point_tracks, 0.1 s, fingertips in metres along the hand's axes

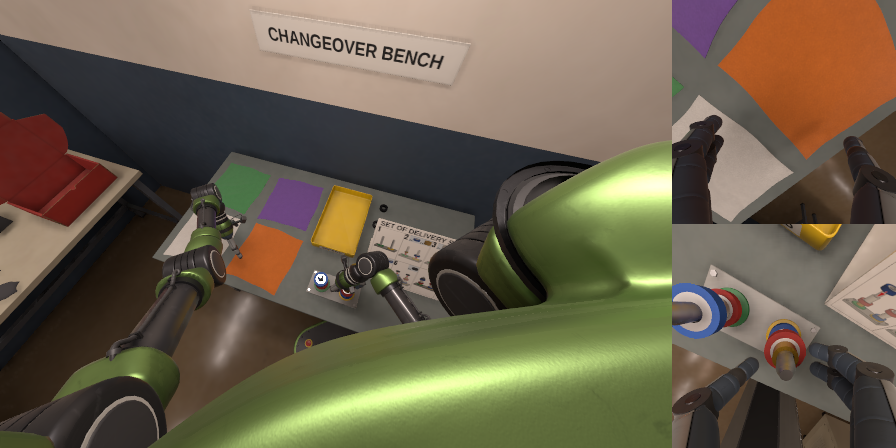R 43 237 847, 2 45 89, 96 -26 11, 54, tips 0 -36 145, 12 35 146, -12 35 147. L -416 66 935, 0 47 88, 37 82 -44, 126, tips 0 75 145, 12 -74 147, -12 -74 147. Base. Head -22 62. Camera 982, 0 -47 -88
0: (347.4, 278.2, 0.740)
1: (337.0, 288.5, 0.843)
2: (355.8, 282.8, 0.851)
3 thumb: (0.000, -0.036, 0.145)
4 index: (0.012, 0.035, 0.146)
5 middle: (-0.012, 0.035, 0.147)
10: (222.6, 225.6, 0.829)
11: (238.6, 254.2, 0.903)
12: (232.3, 224.4, 0.967)
13 thumb: (0.000, 0.075, 0.145)
14 index: (0.012, -0.074, 0.147)
15 middle: (-0.012, -0.074, 0.147)
base: (0.000, 0.000, 0.000)
head: (-0.383, 1.083)

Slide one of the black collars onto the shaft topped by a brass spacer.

0: (347.9, 275.8, 0.713)
1: (336.4, 287.0, 0.816)
2: (357.2, 280.7, 0.825)
3 thumb: (0.000, -0.039, 0.146)
4 index: (0.012, 0.038, 0.146)
5 middle: (-0.012, 0.038, 0.147)
